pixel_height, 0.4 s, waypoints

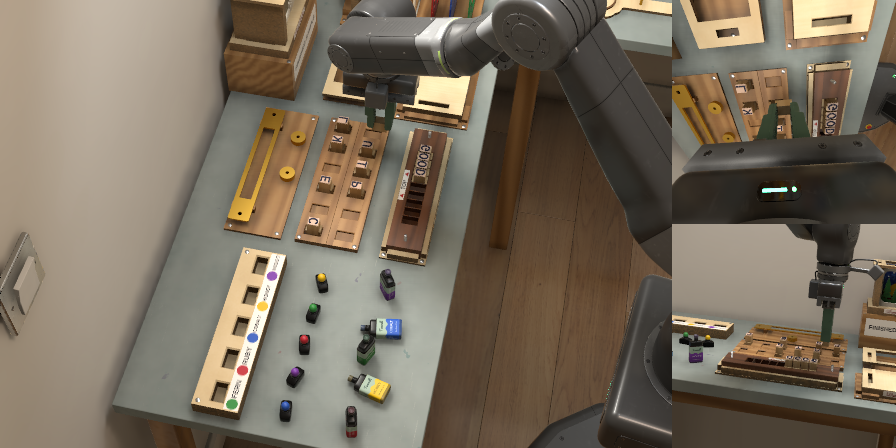R 46 1359 1160, 0 100 1, 97 0 -23, 17. Camera 1432, -1 82 58, 100 2 0

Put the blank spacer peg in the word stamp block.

R402158072499499500483
